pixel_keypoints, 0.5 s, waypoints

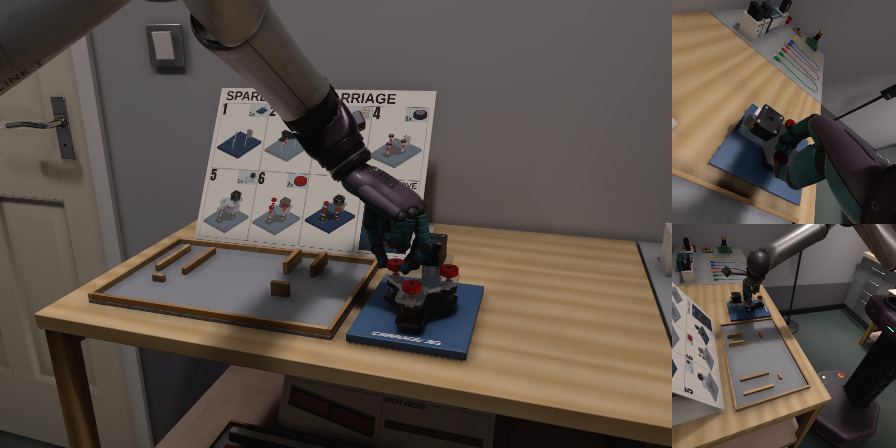R 81 48 792, 3 94 33, 93 10 -36, 16, tips 13 30 124, 23 61 125, 6 62 126, -10 41 58, -21 40 52. Camera 388, -2 -94 -33

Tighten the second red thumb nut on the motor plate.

R559424499553549499564555499t506530488i498487495m499484492r500501498l500501499
